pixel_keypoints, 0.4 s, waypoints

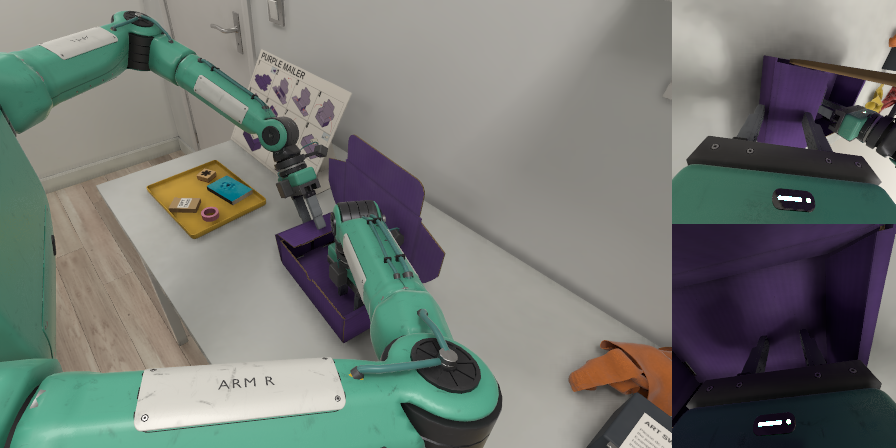R 30 153 810, -2 76 65, 54 56 -63, 46. L -50 -2 887, 35 92 19, 46 1 -89, 56. Base. Camera 660, 2 -76 -65

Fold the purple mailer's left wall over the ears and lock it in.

R517556509505600508522632509 L458440442489512498474498485 B500501500
